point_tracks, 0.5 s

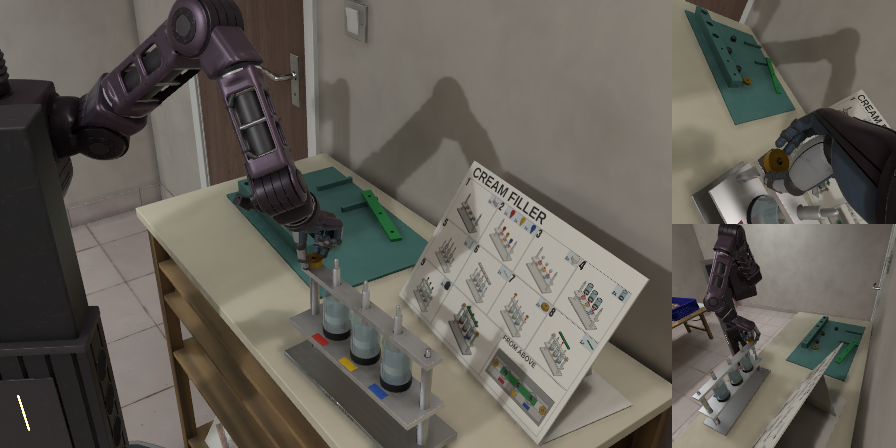R -37 53 1186, 2 85 52, 52 -46 72, 30, tips 13 18 105, 20 61 105, 5 60 105, -8 34 55, -18 33 50. Base. Camera 862, -1 -85 -52
0: (310.0, 191.6, 1.123)
1: (304.2, 263.0, 1.167)
2: (320.7, 248.1, 1.204)
3: (0.013, 0.018, 0.105)
4: (0.020, 0.061, 0.105)
5: (0.005, 0.060, 0.105)
6: (-0.008, 0.034, 0.055)
7: (-0.018, 0.033, 0.050)
base: (0.000, 0.000, 0.000)

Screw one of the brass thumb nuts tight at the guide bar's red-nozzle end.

0: (309.6, 191.7, 1.123)
1: (309.1, 260.2, 1.174)
2: (314.8, 251.4, 1.197)
3: (0.014, 0.038, 0.100)
4: (0.019, 0.049, 0.104)
5: (0.005, 0.049, 0.103)
6: (-0.008, 0.034, 0.053)
7: (-0.018, 0.033, 0.048)
